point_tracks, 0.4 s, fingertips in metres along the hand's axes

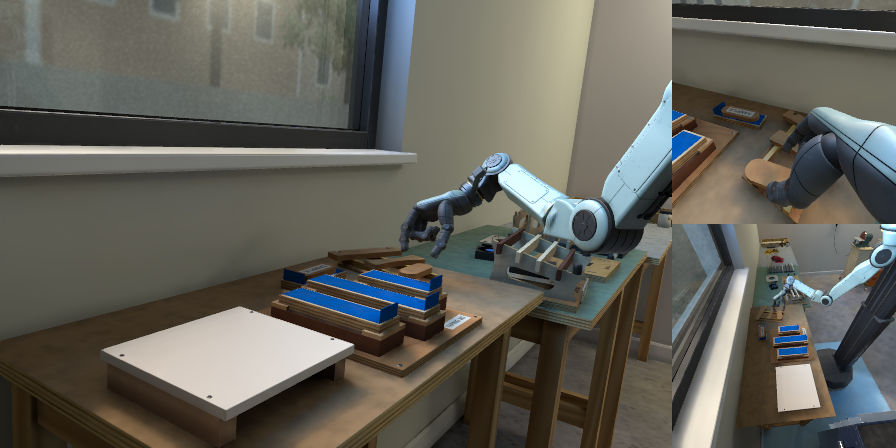R 197 55 1319, -35 90 -26, -83 -16 54, 35, tips 19 19 148, 20 94 150, 7 52 89, -13 49 79. Base. Camera 304, 8 -98 -18
0: (434.8, 201.0, 1.350)
1: (430.3, 248.9, 1.304)
2: (408.8, 244.5, 1.333)
3 thumb: (0.019, 0.019, 0.148)
4 index: (0.020, 0.094, 0.150)
5 middle: (0.007, 0.052, 0.089)
6 ring: (-0.013, 0.049, 0.079)
base: (0.000, 0.000, 0.000)

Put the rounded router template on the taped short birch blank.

0: (434.9, 201.4, 1.352)
1: (430.5, 249.4, 1.306)
2: (409.0, 245.0, 1.336)
3 thumb: (0.019, 0.018, 0.148)
4 index: (0.019, 0.094, 0.150)
6 ring: (-0.013, 0.048, 0.079)
